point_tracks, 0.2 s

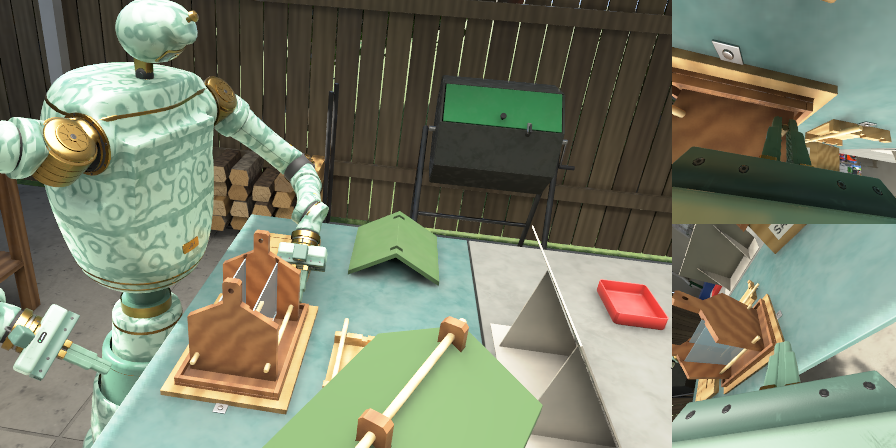R -395 241 944, 80 50 33, -30 81 -50, 0. L -93 166 1271, -15 92 -36, 99 11 -11, 8. Base. Camera 1608, 6 -90 -43
0: (31.8, 334.9, 0.905)
1: (104.5, 360.0, 0.949)
2: (98.5, 371.1, 0.939)
10: (303.0, 246.6, 1.315)
11: (300.3, 296.7, 1.270)
12: (288.1, 295.1, 1.273)
base: (0.000, 0.000, 0.000)

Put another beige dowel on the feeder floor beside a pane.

0: (31.8, 335.0, 0.904)
1: (104.5, 360.1, 0.948)
2: (98.4, 371.3, 0.938)
10: (302.9, 247.4, 1.310)
11: (298.4, 297.6, 1.265)
12: (289.6, 296.4, 1.267)
